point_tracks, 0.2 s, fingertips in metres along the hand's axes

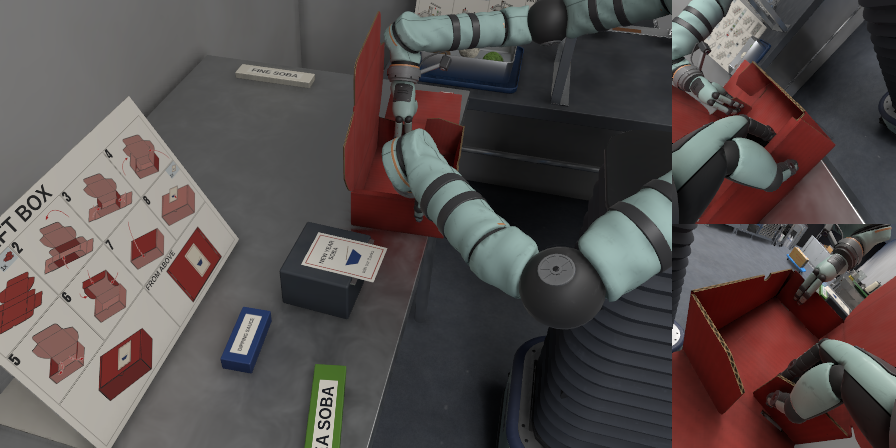R 140 -168 1266, 7 75 65, -24 65 -72, 0, tips 13 30 103, 17 40 104, 3 39 103. L 139 -12 1077, -2 77 63, -23 61 -76, 8, tips 16 -40 101, 17 -61 104, 4 -61 104. Base. Camera 1556, -1 -75 -67
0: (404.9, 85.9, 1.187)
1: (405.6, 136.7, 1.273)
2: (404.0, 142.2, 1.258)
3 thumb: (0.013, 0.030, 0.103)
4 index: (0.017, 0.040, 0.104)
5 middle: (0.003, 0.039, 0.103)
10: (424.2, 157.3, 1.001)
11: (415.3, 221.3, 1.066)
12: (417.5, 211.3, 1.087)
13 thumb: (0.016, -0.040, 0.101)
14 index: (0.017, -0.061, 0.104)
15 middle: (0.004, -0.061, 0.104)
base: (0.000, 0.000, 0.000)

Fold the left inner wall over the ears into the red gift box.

0: (404.9, 89.7, 1.193)
1: (405.9, 140.0, 1.278)
2: (404.3, 145.5, 1.264)
3 thumb: (0.018, 0.065, 0.082)
4 index: (0.015, 0.017, 0.090)
5 middle: (0.005, 0.030, 0.097)
10: (424.9, 154.7, 1.026)
11: (415.5, 221.7, 1.077)
12: (416.8, 216.4, 1.094)
13 thumb: (0.019, -0.067, 0.083)
14 index: (0.017, -0.042, 0.099)
15 middle: (0.004, -0.049, 0.101)
